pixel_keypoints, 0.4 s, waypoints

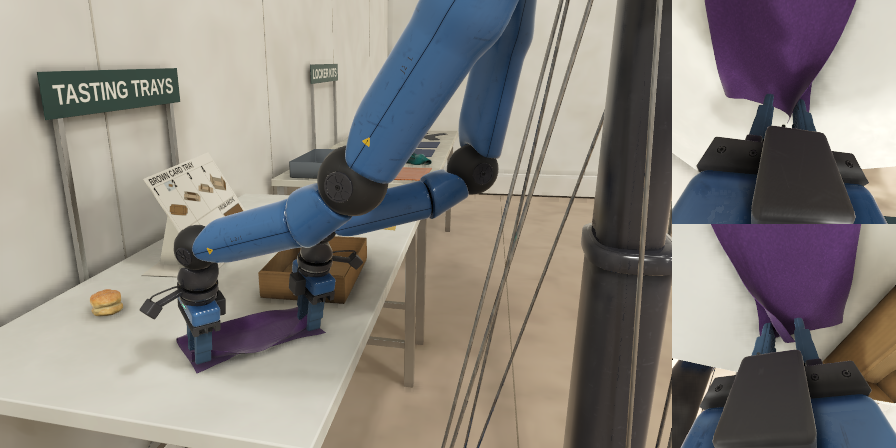R -56 196 1133, -10 88 47, -51 -45 73, 30. L -255 234 1018, -10 88 47, 51 45 -73, 30. Base. Camera 531, -2 -96 -28

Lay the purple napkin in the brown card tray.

R482557483483642481470623480 L365593477371687478360663476 B500500500
